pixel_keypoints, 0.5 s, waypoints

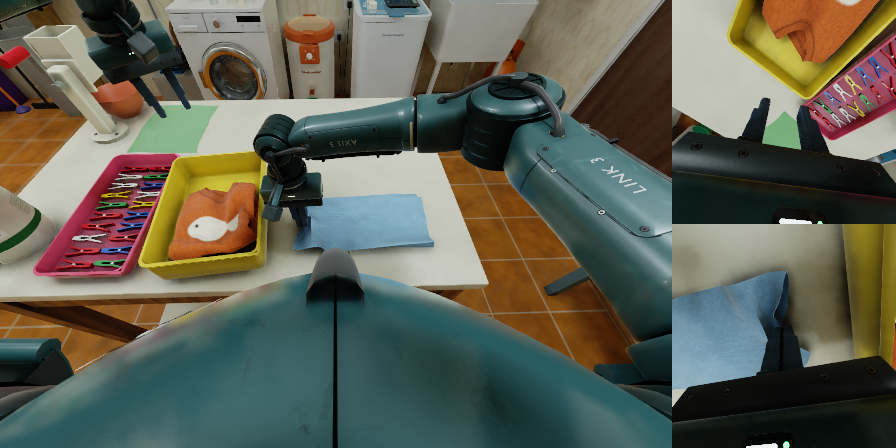R -76 -8 559, 7 58 81, -100 5 5, 2. L -314 -228 482, 1 46 89, -85 47 -23, 36. Base. Head 0 55. Camera 1355, 0 -57 -82

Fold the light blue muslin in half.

R456415447472480455464480455 L289217500 B500500500 E500500
